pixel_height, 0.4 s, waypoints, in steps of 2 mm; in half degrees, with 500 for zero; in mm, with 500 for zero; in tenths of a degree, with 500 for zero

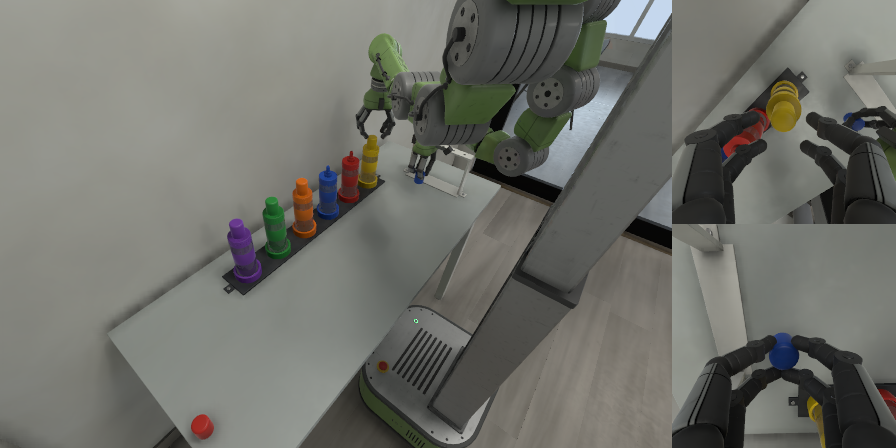R 317 673 989, 0 100 0, -64 0 -77, 15, tips 19 -15 146, 18 16 146, -18 3 139, -18 -9 143. L 139 532 1017, -2 100 4, 100 2 9, 51, tips 19 32 146, 18 -35 146, -18 -28 146, -18 28 146. Base. Camera 1507, 2 69 73, 100 -2 0

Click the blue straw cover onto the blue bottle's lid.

R419172417500500500485t499506498i505489496m502497499r500504498 L374125498500500500496t500500500i500504501m500497501r500503501 B500500500
